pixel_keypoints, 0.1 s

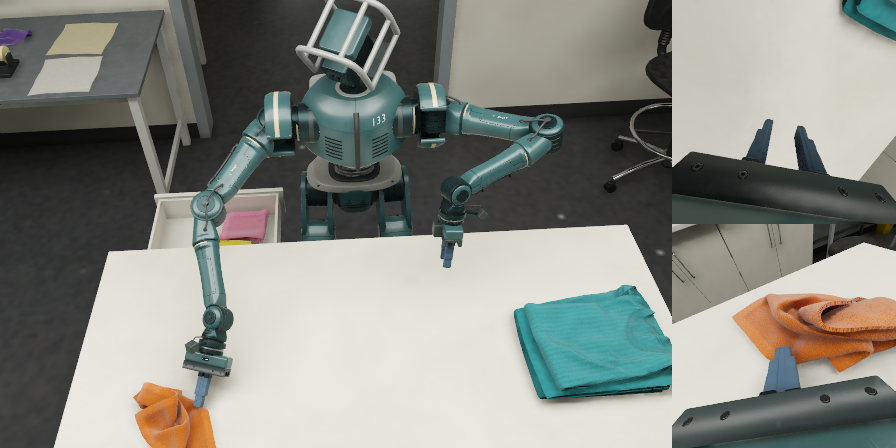R -339 441 1638, -20 97 -15, -96 -17 21, 0. L 297 95 1787, -3 86 50, 3 50 -86, 31. Base. Camera 2281, -4 -70 -71

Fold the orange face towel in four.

R380683507375757508364753509 L613493500 B500500500
